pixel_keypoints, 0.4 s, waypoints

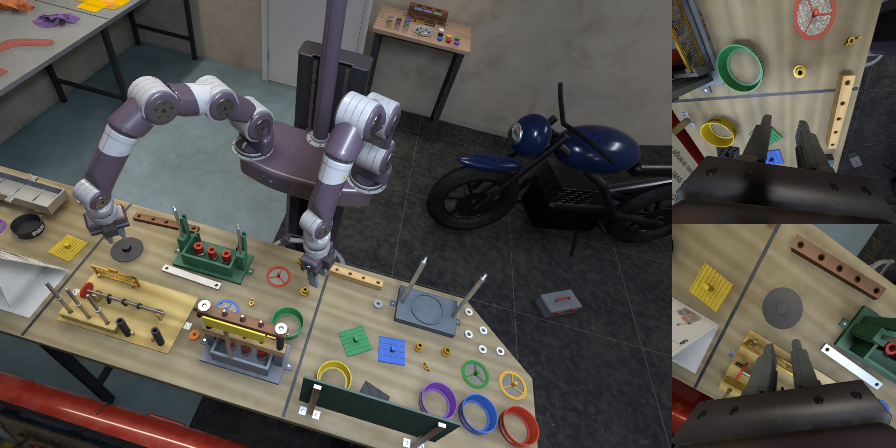R -637 35 1136, -22 48 85, 87 -30 39, 24. L -51 152 1122, -1 69 73, 49 -63 60, 35. Base. Camera 1132, 13 -63 -77

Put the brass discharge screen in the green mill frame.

R267511501267547493280533500 L480538500486568500476588500 B500500500
